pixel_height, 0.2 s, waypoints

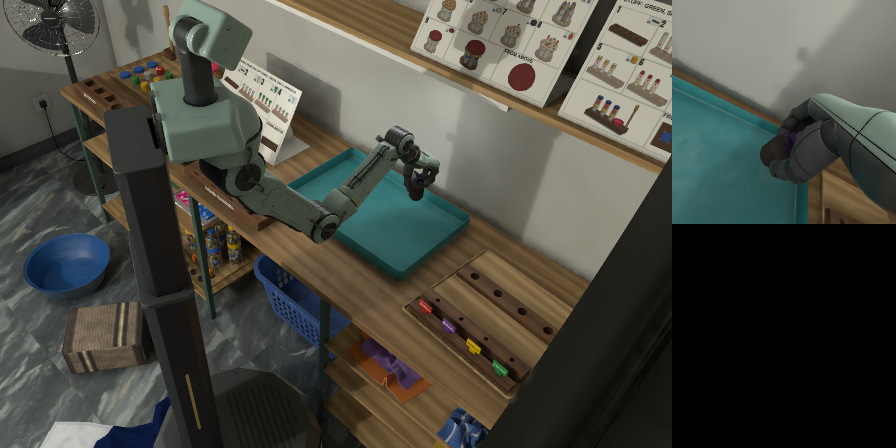R 305 1236 1549, 0 100 0, 82 0 57, 42, tips 20 26 148, 30 87 150, 8 88 150, -14 52 68. Base. Camera 1400, 2 68 74, 100 -3 0

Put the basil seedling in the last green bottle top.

R413180175500500500485t500508498i499496499m500496499r500500500 B500500500
